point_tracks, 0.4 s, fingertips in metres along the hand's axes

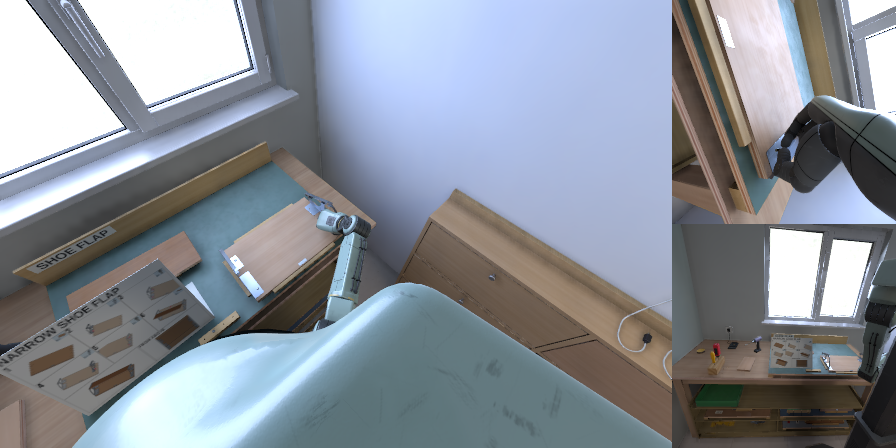R -11 14 1033, 19 10 98, -92 -34 21, 0, tips 22 44 129, 25 66 131, 8 54 76, -13 52 68. Base. Head -52 55. Camera 933, 0 -57 -82
0: (325.8, 223.6, 0.916)
1: (334.5, 227.2, 1.031)
2: (330.0, 225.6, 1.036)
3 thumb: (0.022, 0.044, 0.129)
4 index: (0.025, 0.066, 0.131)
5 middle: (0.008, 0.054, 0.076)
6 ring: (-0.013, 0.052, 0.068)
base: (0.000, 0.000, 0.000)
head: (-0.905, 0.967)

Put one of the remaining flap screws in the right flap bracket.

0: (325.8, 223.9, 0.917)
1: (334.5, 227.5, 1.032)
2: (330.1, 225.8, 1.037)
3 thumb: (0.023, 0.051, 0.125)
4 index: (0.026, 0.059, 0.127)
5 middle: (0.008, 0.053, 0.077)
6 ring: (-0.013, 0.051, 0.068)
